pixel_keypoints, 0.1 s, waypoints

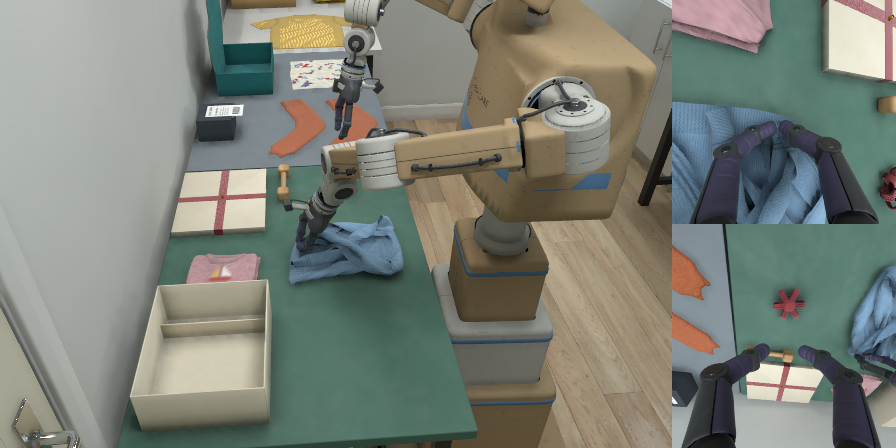R 10 -243 1504, -19 81 55, 19 58 -79, 32, tips 0 -25 146, 0 24 146. L -86 36 1389, -40 54 74, -13 -84 53, 1, tips 0 1 146, 0 -16 146. Base. Camera 1694, -1 -80 -60

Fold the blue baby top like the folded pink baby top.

R512293500501351502505366498t500500500i500500500 L482478500462507505464532495t500521500i500493501 B500500500
